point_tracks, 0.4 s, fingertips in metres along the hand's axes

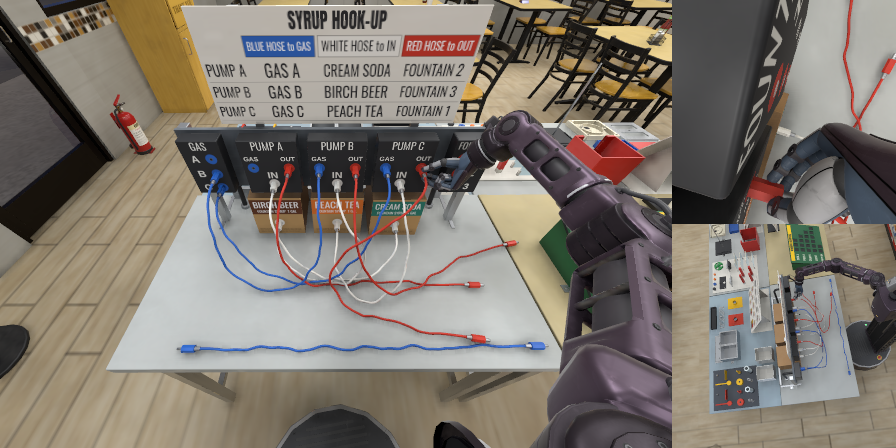R 227 -126 644, -86 -9 50, 27 75 60, 9, tips 9 27 104, 20 48 106, 5 49 105, -8 36 47, -18 35 43. Base. Head -9 49. Camera 664, 0 -66 -75
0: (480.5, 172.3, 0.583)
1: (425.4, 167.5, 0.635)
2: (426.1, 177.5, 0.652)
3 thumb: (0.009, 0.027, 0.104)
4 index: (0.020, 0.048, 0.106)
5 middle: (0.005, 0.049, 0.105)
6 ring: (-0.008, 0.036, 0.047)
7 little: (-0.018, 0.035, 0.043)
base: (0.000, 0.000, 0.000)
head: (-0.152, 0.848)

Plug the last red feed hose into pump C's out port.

0: (480.3, 174.6, 0.583)
1: (425.5, 169.8, 0.636)
2: (425.8, 176.7, 0.649)
3 thumb: (0.016, 0.057, 0.089)
4 index: (0.016, 0.030, 0.098)
5 middle: (0.004, 0.032, 0.096)
base: (0.001, 0.000, 0.001)
head: (-0.152, 0.847)
